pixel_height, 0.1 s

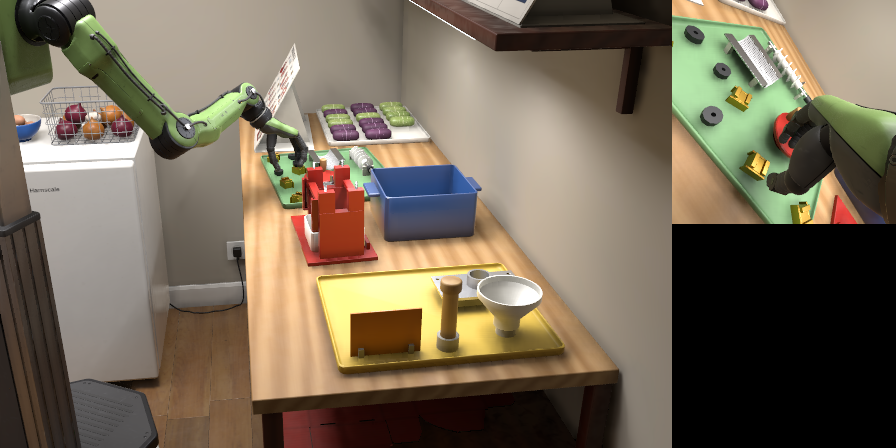R -139 689 1964, 13 97 -20, 88 -2 47, 44, tips 15 19 124, 21 77 125, 4 79 125, -13 76 122. Base. Camera 763, 0 40 91, 100 1 0

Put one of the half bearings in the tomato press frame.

R285164071501498501496t499503500i500497500m500498500r500499500 B500500500
